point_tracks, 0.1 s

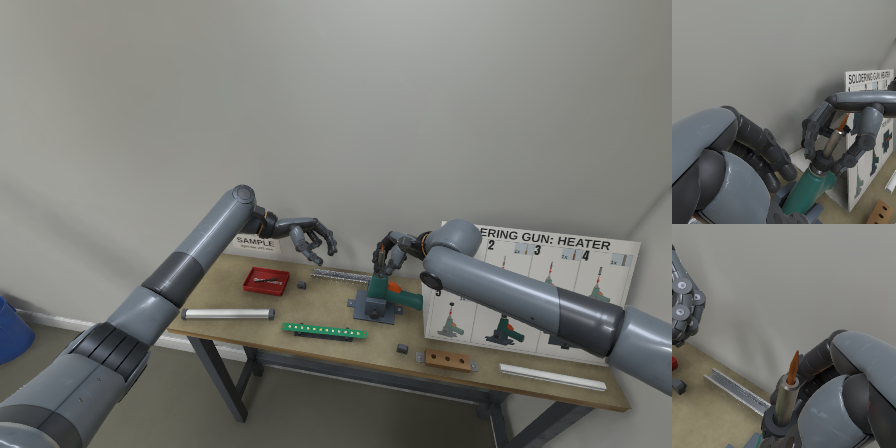R 110 101 729, -46 71 53, -7 -63 77, 26, tips 17 25 124, 25 67 125, 6 67 125, -13 40 67. L -27 71 709, 63 77 -4, -64 49 -59, 28, tips 17 -25 124, 25 -69 125, 6 -69 125, -13 -40 66. Base. Camera 708, 0 -78 -63
0: (409.5, 230.1, 0.665)
1: (382.0, 271.5, 0.711)
2: (378.4, 257.6, 0.747)
3: (0.017, 0.025, 0.124)
4: (0.025, 0.067, 0.125)
5: (0.006, 0.067, 0.125)
6: (-0.013, 0.040, 0.067)
10: (291.8, 214.0, 0.714)
11: (316.8, 258.7, 0.695)
12: (330.1, 247.6, 0.723)
13: (0.017, -0.025, 0.124)
14: (0.025, -0.069, 0.125)
15: (0.006, -0.069, 0.125)
16: (-0.013, -0.040, 0.066)
base: (0.000, 0.000, 0.000)

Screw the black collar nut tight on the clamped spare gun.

0: (409.9, 230.8, 0.664)
1: (381.4, 269.3, 0.718)
2: (379.3, 260.2, 0.741)
3: (0.018, 0.034, 0.122)
4: (0.025, 0.062, 0.124)
5: (0.006, 0.064, 0.124)
6: (-0.013, 0.040, 0.065)
10: (291.9, 214.0, 0.714)
11: (316.9, 258.7, 0.695)
12: (330.2, 247.6, 0.723)
14: (0.026, -0.069, 0.125)
15: (0.006, -0.068, 0.125)
